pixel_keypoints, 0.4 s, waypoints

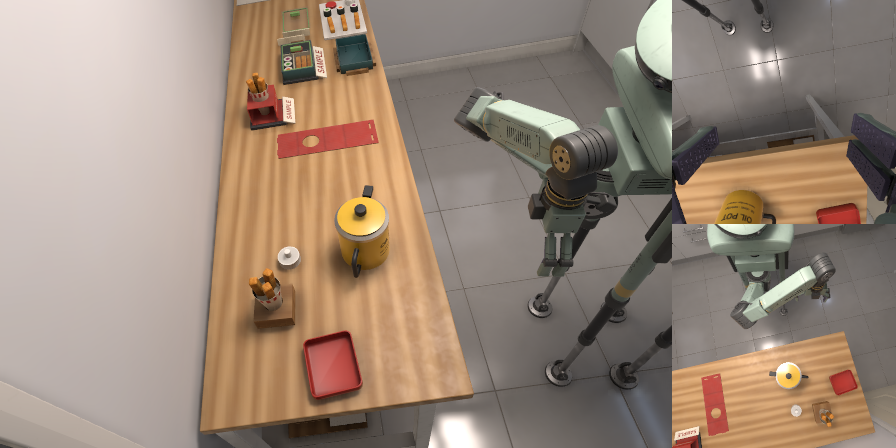R 399 40 877, 12 60 79, -8 80 -59, 120. Base. Camera 976, -12 -60 -79

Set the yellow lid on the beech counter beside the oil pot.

R705458515692496494693553518 B500500500
